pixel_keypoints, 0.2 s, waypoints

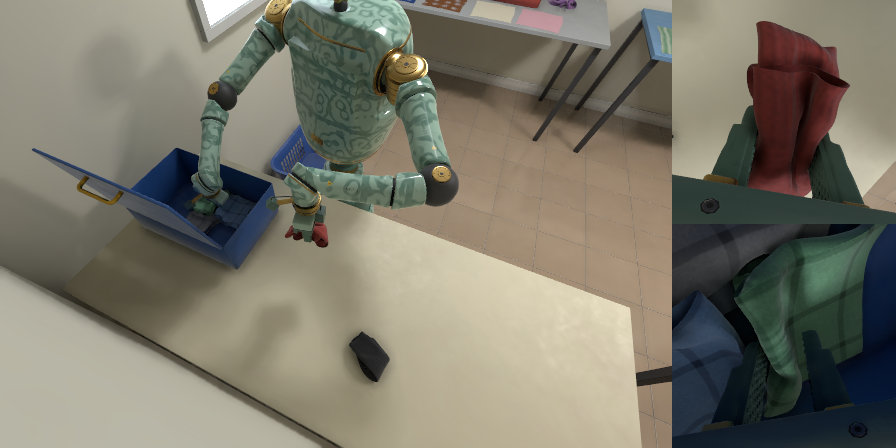R -461 -88 1163, -28 23 93, -83 -54 -11, 28. L -74 22 862, -1 56 83, 20 -81 55, 33. Base. Camera 960, 1 -56 -83

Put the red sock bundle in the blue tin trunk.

R379449493387470494376461495 L470472500475501498471520503 B500500500
